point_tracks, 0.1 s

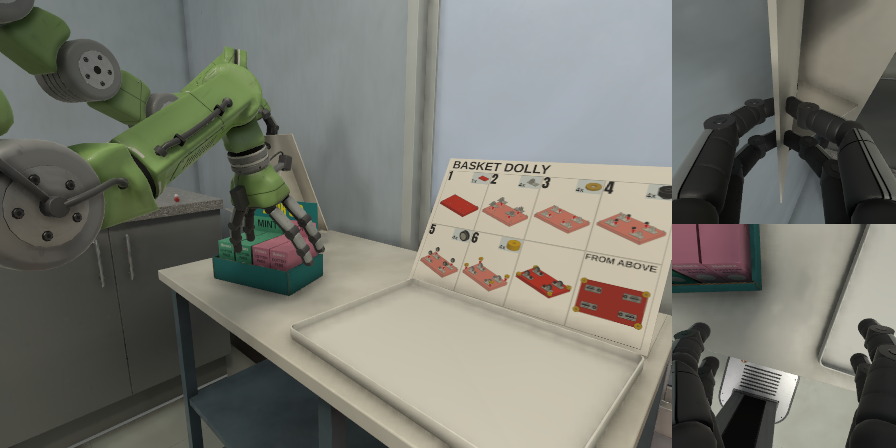R -103 38 662, 18 84 50, 87 10 -48, 126, tips 18 -75 146, 18 75 146, -18 75 146, -18 -75 146. L -218 -258 1206, 23 70 68, -76 57 -32, 0, tips 19 6 146, 18 -6 146, -18 -7 146, -18 5 146. Base. Camera 320, -1 -97 -23
0: (256.1, 183.0, 0.602)
1: (243.6, 239.9, 0.697)
2: (311.0, 251.1, 0.627)
3: (0.018, -0.075, 0.146)
4: (0.018, 0.075, 0.146)
5: (-0.018, 0.075, 0.146)
6: (-0.018, -0.075, 0.146)
10: (251.5, 107.0, 1.125)
11: (263.3, 143.0, 1.203)
12: (268.5, 139.8, 1.209)
13: (0.019, 0.006, 0.146)
14: (0.018, -0.006, 0.146)
15: (-0.018, -0.007, 0.146)
16: (-0.018, 0.005, 0.146)
base: (0.000, 0.000, 0.000)

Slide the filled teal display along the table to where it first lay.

0: (256.0, 183.0, 0.601)
1: (243.6, 239.9, 0.697)
2: (311.0, 251.1, 0.627)
10: (239.6, 106.6, 1.133)
11: (254.0, 142.5, 1.207)
12: (259.4, 139.4, 1.212)
13: (0.019, -0.015, 0.133)
14: (0.018, 0.023, 0.129)
15: (-0.018, 0.024, 0.126)
16: (-0.018, -0.025, 0.127)
